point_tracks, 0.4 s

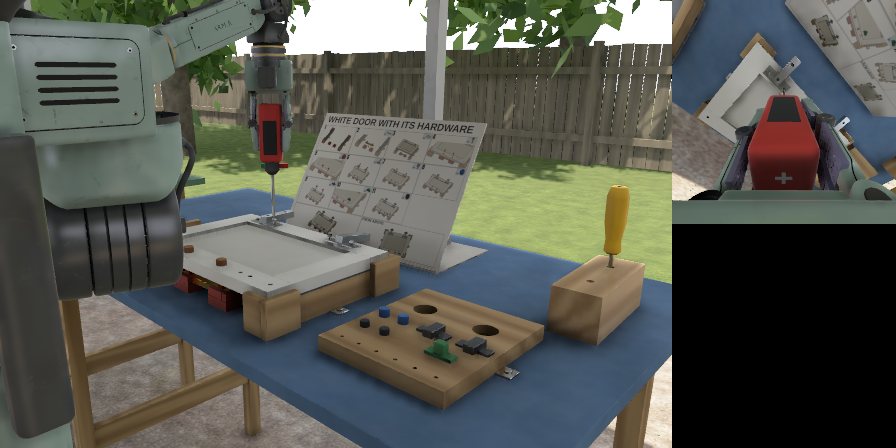R -123 -157 1091, 0 97 25, 100 -1 1, 42. Base. Camera 360, 0 -97 -26
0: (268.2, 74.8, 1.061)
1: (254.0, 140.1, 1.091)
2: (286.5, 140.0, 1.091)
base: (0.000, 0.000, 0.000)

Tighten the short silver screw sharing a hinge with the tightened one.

0: (268.7, 75.3, 1.059)
1: (256.9, 140.6, 1.090)
2: (284.3, 140.6, 1.090)
